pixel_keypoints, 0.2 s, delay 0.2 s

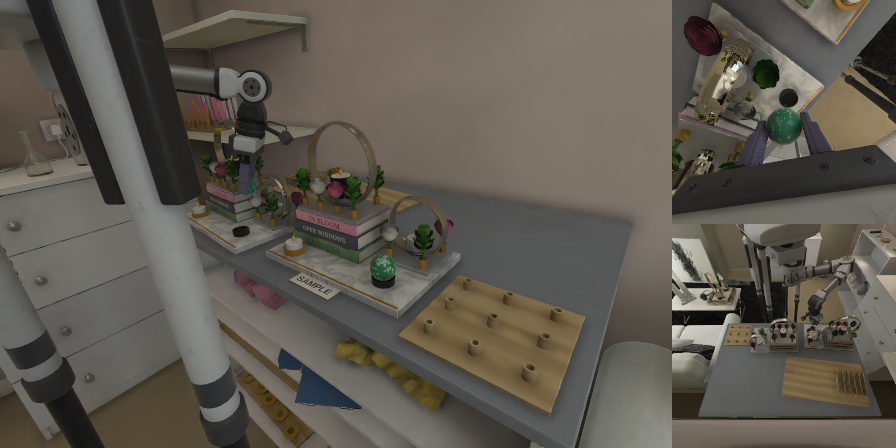R -216 -93 799, -19 90 39, 1 39 -92, 45. Base. Camera 351, -7 -92 -39

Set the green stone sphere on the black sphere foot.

R405415525405479519399492529 B500500500
